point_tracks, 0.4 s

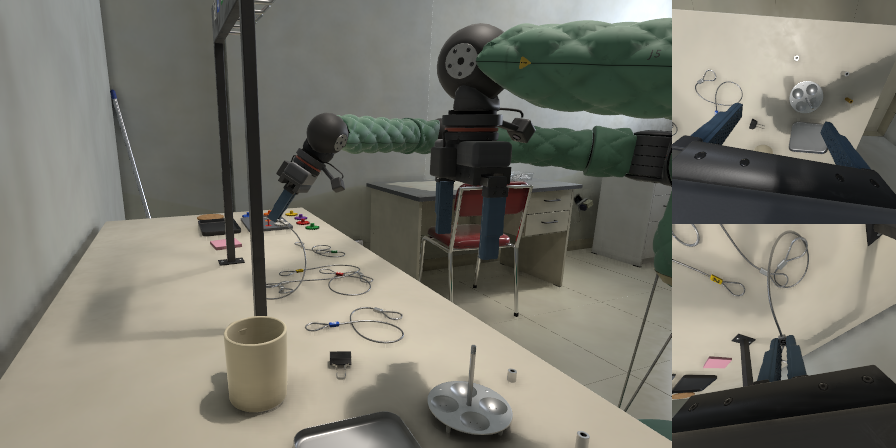R -133 -20 926, -55 82 14, -14 8 -99, 9. L 165 15 545, 0 97 23, 19 22 -96, 110. Camera 351, 0 -97 -23
0: (304.0, 167.9, 0.909)
1: (276.3, 213.6, 0.940)
2: (272.6, 214.3, 0.911)
10: (469.3, 140.0, 0.517)
11: (490.1, 248.9, 0.483)
12: (441.1, 223.3, 0.607)

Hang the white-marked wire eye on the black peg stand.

0: (334.7, 134.9, 0.920)
1: (296.8, 174.9, 0.931)
2: (296.4, 174.3, 0.911)
10: (469.0, 140.0, 0.517)
11: (489.9, 248.9, 0.483)
12: (440.9, 223.3, 0.607)
